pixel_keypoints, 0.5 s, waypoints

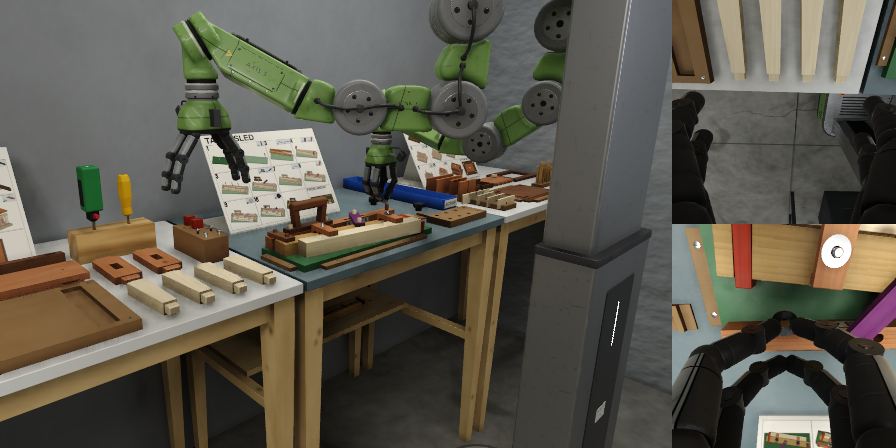R 127 -84 1515, -1 96 28, -73 18 -66, 8, tips 18 -9 146, 18 14 146, -18 7 145, -18 -4 146. L -244 -83 988, -1 96 27, 73 -18 66, 126, tips 18 74 147, 18 -74 147, -18 -74 147, -18 74 147. Base. Camera 436, 1 -96 -27

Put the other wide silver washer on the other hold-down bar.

R505393387507462388501463391t500512494i500482492m500484492r500517491 B500500500
